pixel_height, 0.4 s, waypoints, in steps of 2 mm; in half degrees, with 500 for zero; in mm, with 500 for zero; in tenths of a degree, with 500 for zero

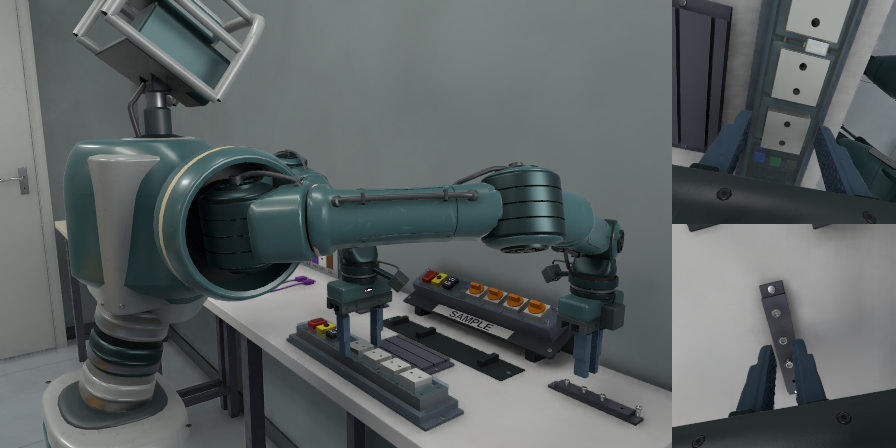R 394 382 779, 0 100 0, 82 0 58, 17. L 40 385 884, 1 100 0, -82 1 -57, 59. Base. Camera 1288, 0 18 98, 100 1 0

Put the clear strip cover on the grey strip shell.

R584383438500501500500 L360344451501500500490
